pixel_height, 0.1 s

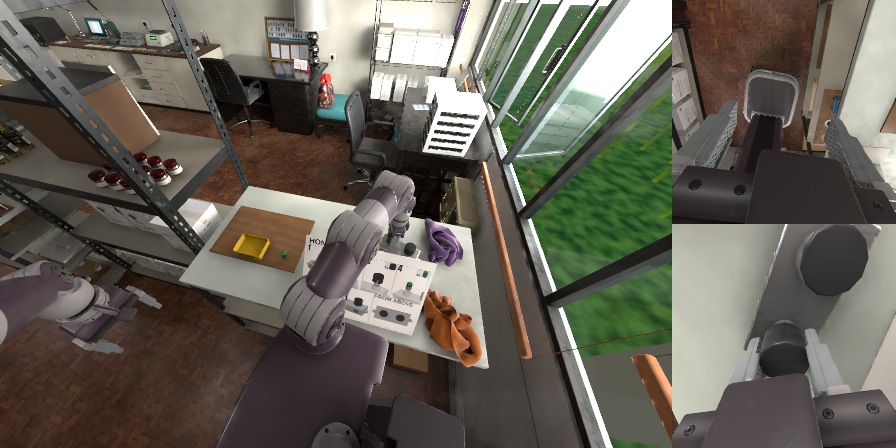R 240 796 546, 0 100 0, -1 0 -100, 44. L -473 561 140, 0 100 0, 36 0 93, 94. Base. Head -69 52. Camera 874, 0 79 62, 100 0 0

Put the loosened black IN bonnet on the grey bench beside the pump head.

R391238077500499500490 L134324313500500500500 B500500500 E501500
